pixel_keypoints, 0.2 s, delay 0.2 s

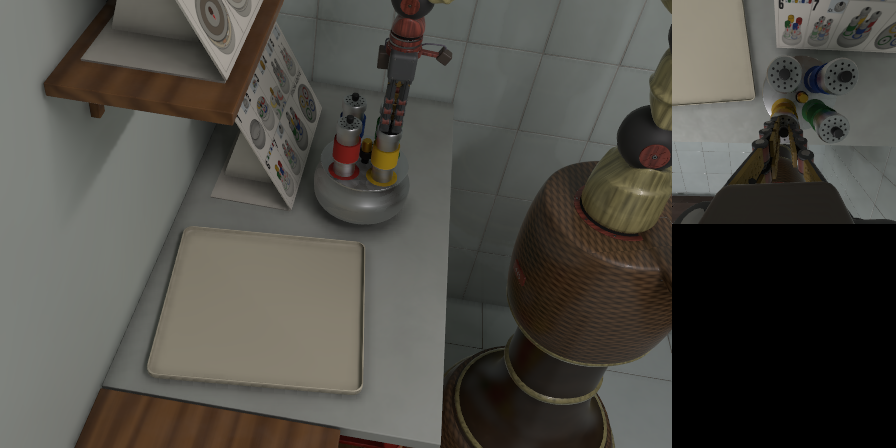R 115 -215 1529, -9 72 69, 7 -69 72, 13. Camera 1168, 9 -72 -69

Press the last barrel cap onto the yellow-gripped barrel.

R563274503554352506554343500
